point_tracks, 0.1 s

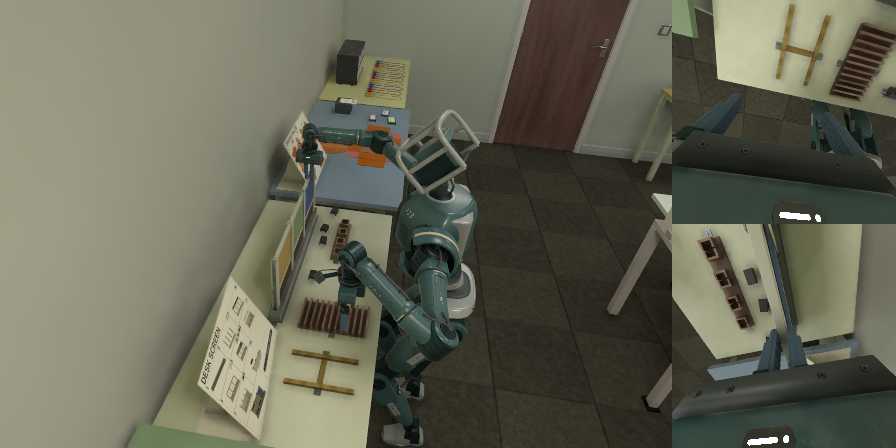R -119 -209 2080, -5 81 58, -99 -14 10, 11. L 31 250 1353, -5 81 58, 16 -57 81, 110. Base. Camera 1342, 5 -81 -58
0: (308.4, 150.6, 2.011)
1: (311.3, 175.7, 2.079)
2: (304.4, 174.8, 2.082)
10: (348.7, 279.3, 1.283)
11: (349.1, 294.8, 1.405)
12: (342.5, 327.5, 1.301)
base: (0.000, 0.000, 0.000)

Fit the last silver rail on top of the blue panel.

0: (308.4, 151.7, 2.014)
1: (310.0, 176.6, 2.082)
2: (305.6, 176.0, 2.084)
